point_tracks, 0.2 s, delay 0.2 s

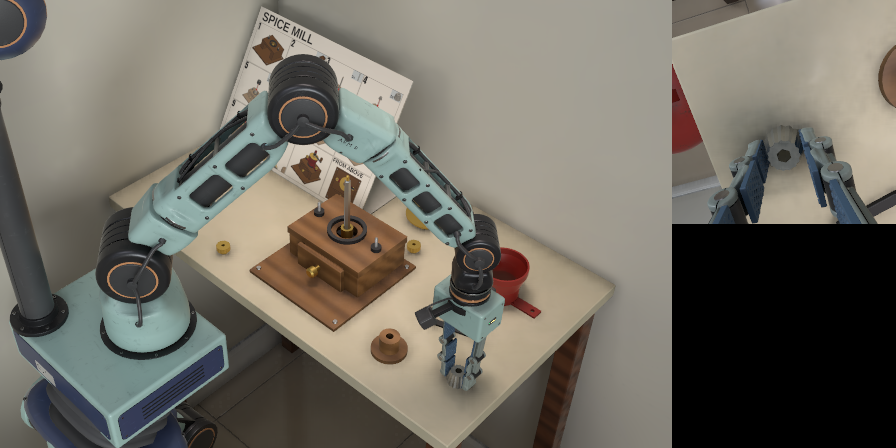R 203 242 1572, -1 76 65, -71 -46 53, 32. Base. Camera 1240, 0 -75 -66
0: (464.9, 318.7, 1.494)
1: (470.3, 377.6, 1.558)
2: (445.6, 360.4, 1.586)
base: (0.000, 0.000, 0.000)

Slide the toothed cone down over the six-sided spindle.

0: (458.9, 291.0, 1.478)
1: (457.1, 346.4, 1.551)
2: (447.4, 339.8, 1.562)
